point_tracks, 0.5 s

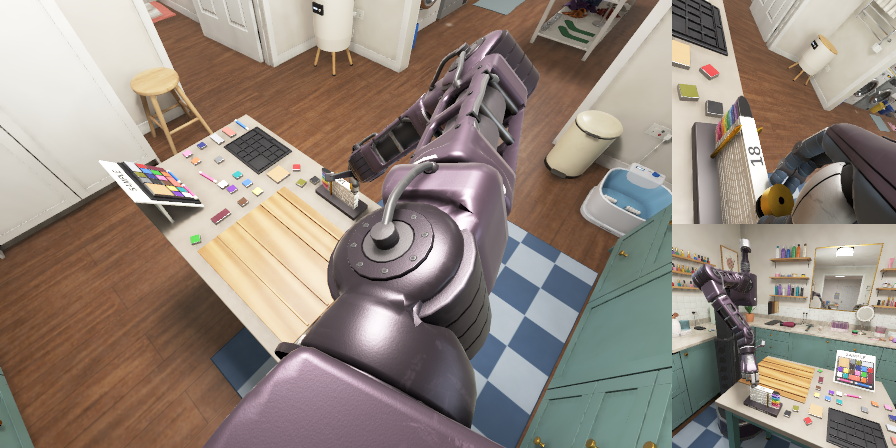R 49 -103 801, 0 56 83, -4 -83 56, 24, tips 12 20 105, 19 56 105, 5 57 105, -8 34 49, -18 34 43. Base. Head -64 56. Camera 705, 0 -56 -83
0: (355.7, 149.9, 0.702)
1: (353.9, 190.6, 0.789)
2: (352.8, 178.1, 0.814)
3: (0.012, 0.020, 0.105)
4: (0.019, 0.056, 0.105)
5: (0.005, 0.057, 0.105)
6: (-0.008, 0.034, 0.049)
7: (-0.018, 0.034, 0.043)
base: (0.000, 0.000, 0.000)
head: (-1.121, 0.976)

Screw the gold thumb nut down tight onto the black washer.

0: (356.3, 149.8, 0.701)
1: (359.6, 188.9, 0.791)
2: (348.0, 179.8, 0.809)
3: (0.012, 0.021, 0.104)
5: (0.005, 0.058, 0.105)
7: (-0.017, 0.034, 0.044)
head: (-1.119, 0.976)
